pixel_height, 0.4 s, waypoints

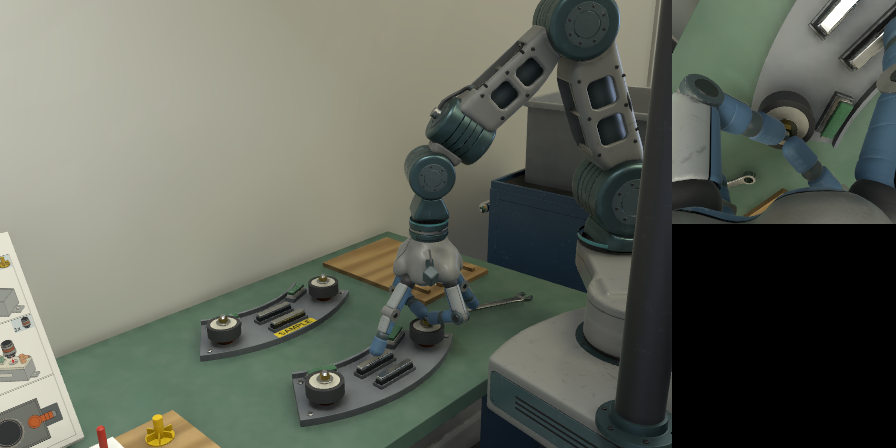R 128 542 1006, 0 100 0, -64 0 77, 5, tips 0 -12 128, 111 0 148, 0 12 127, -112 0 148. Camera 582, -1 34 94, 100 4 0

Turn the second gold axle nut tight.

R425327040500613501497t500502499i500500500m500498499r499500500
